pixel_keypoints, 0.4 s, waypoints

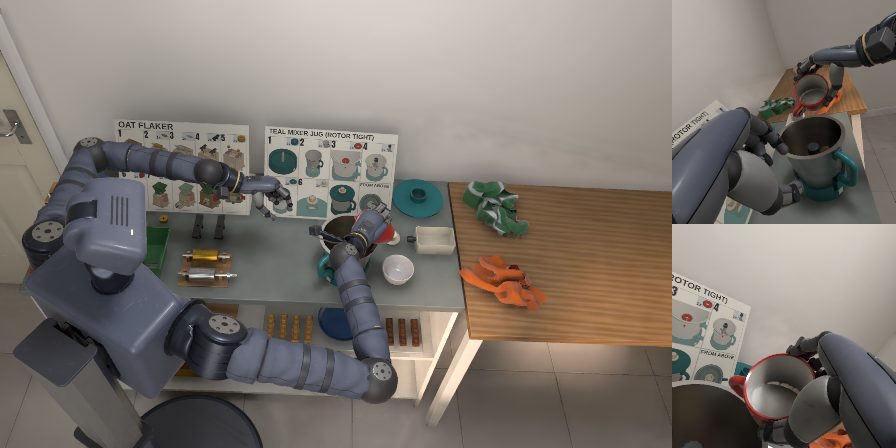R 90 0 1545, 15 8 99, 52 -85 -1, 77, tips 14 3 124, 21 94 125, 4 96 125, -13 91 121, -27 91 108. L -152 -34 1542, 43 74 52, -87 48 4, 20, tips 15 -22 124, 15 -72 125, 6 -43 74, -10 -40 66, -21 -39 60. Base. Camera 1460, 5 -63 -78

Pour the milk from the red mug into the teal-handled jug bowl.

R515499507521522506534481501t503554486i499468498m501484499r501491500l500500500 L422429499438486499450475500t500500500i500500500m500500500r500500500l500500500 B500500499
